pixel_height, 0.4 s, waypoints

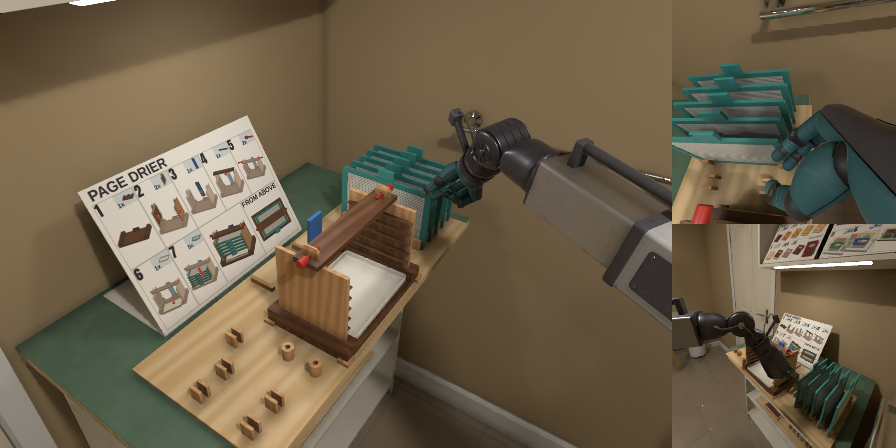R 198 500 830, -67 70 25, 64 38 66, 19, tips 15 31 122, 24 65 123, 6 64 123, -8 31 78, -18 32 70. Base. Camera 695, 1 57 82, 100 -2 0

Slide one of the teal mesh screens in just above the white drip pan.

R395163211539487478491t500505499i499497499m500499499r500500499l501500501 B500500500
